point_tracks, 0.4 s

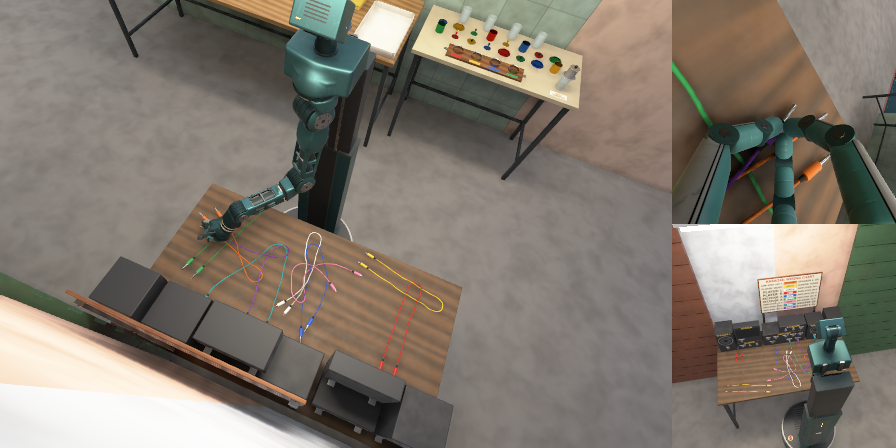R -534 20 1460, -71 -1 71, 14 -98 13, 4, tips 0 -10 151, 7 4 150, -11 6 152. Base. Camera 1374, 11 -47 -88
0: (220.8, 228.3, 1.375)
1: (206.5, 230.6, 1.458)
2: (207.6, 224.9, 1.462)
3: (0.000, -0.010, 0.151)
4: (0.007, 0.004, 0.150)
5: (-0.011, 0.006, 0.152)
base: (0.000, 0.000, 0.000)

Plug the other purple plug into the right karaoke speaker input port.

0: (215.2, 230.4, 1.369)
1: (201.2, 232.2, 1.452)
2: (202.2, 227.2, 1.455)
3: (0.000, -0.009, 0.151)
4: (0.006, 0.004, 0.150)
5: (-0.007, 0.005, 0.150)
